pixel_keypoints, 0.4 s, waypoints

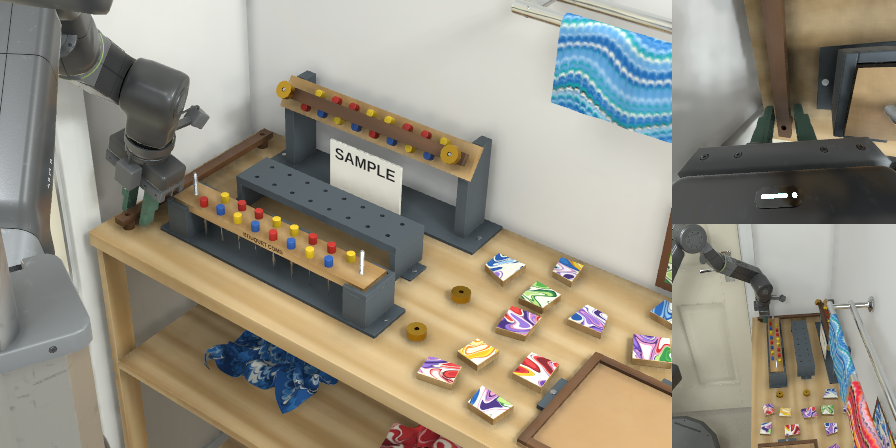R -290 -21 1642, -24 68 69, 75 58 -31, 26. Camera 944, 1 -82 -57

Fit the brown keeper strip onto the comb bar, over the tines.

R311388500298471498308483502
